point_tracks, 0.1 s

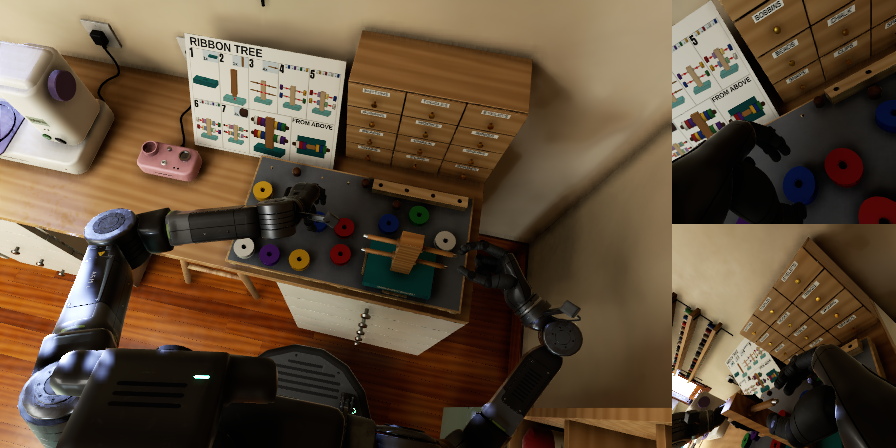R 262 73 886, -97 -23 12, 25 -86 44, 28, tips 15 25 125, 24 69 126, 7 68 125, -10 40 66, -21 39 59. L -47 -24 1053, 17 41 89, -18 91 -38, 58, tips 15 -11 124, 24 -83 126, 6 -83 125, -10 -40 66, -21 -39 59. Base. Camera 1059, 0 -39 -92
0: (524.9, 273.5, 0.872)
1: (463.1, 270.1, 0.876)
2: (466.0, 248.8, 0.897)
3: (0.015, 0.025, 0.125)
4: (0.024, 0.069, 0.126)
5: (0.007, 0.068, 0.125)
6: (-0.010, 0.040, 0.066)
7: (-0.021, 0.039, 0.059)
10: (303.5, 189.1, 0.946)
11: (312.2, 227.8, 1.038)
12: (318.4, 198.9, 1.068)
13: (0.015, -0.011, 0.124)
14: (0.024, -0.083, 0.126)
15: (0.006, -0.083, 0.125)
16: (-0.010, -0.040, 0.066)
17: (-0.021, -0.039, 0.059)
base: (0.000, 0.000, 0.000)

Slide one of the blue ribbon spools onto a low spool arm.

0: (525.1, 273.5, 0.872)
1: (463.2, 270.0, 0.875)
2: (466.2, 248.7, 0.896)
3: (0.015, 0.026, 0.125)
4: (0.024, 0.068, 0.126)
5: (0.007, 0.069, 0.126)
10: (307.6, 191.5, 0.959)
11: (312.3, 229.1, 1.053)
12: (318.5, 200.4, 1.083)
13: (0.015, -0.010, 0.124)
14: (0.024, -0.083, 0.125)
base: (0.000, 0.000, 0.001)
